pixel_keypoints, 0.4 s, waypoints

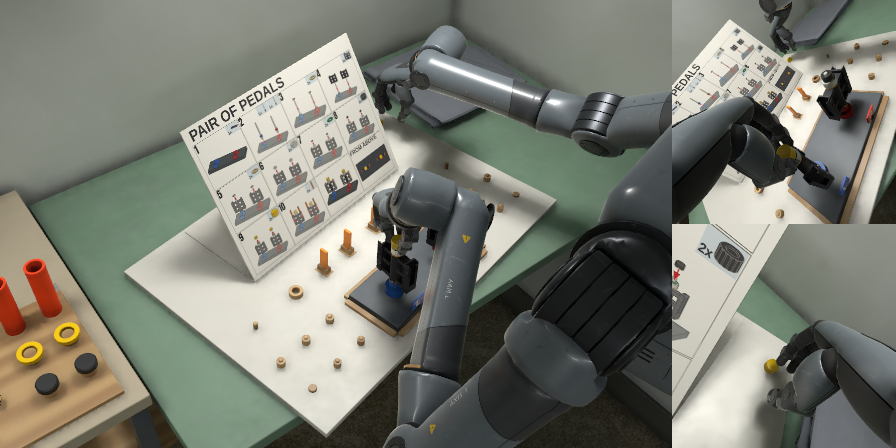R 124 -244 1622, 0 71 70, -68 -52 52, 33, tips 17 22 123, 26 72 125, 6 72 124, -13 40 66. L 105 26 1228, -1 70 71, 25 69 -68, 14, tips 17 -31 123, 25 -62 125, 6 -62 124, -14 -43 57. Base. Camera 1045, 0 -71 -71

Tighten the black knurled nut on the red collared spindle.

R559260501564339501547323501t500500500i500500500m500501500r500500500 L566454510563539513559527505t504472488i499516494m500513494r500500500 B500500500
